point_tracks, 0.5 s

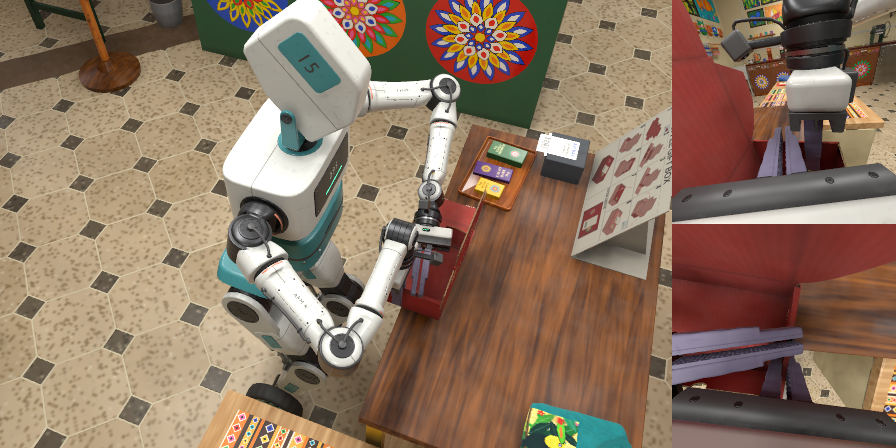R 157 186 1588, 5 63 77, -41 72 -56, 8. L 198 163 1530, -18 92 -35, -98 -14 15, 6. Base. Camera 2233, -2 -62 -78
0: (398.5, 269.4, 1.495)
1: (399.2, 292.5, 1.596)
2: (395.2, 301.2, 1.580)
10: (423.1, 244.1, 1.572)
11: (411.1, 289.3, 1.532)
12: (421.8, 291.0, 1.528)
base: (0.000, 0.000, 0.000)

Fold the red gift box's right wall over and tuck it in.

0: (398.2, 273.1, 1.505)
1: (398.3, 297.0, 1.604)
2: (395.4, 303.2, 1.593)
10: (422.6, 248.2, 1.583)
11: (411.2, 293.8, 1.547)
12: (420.6, 295.3, 1.544)
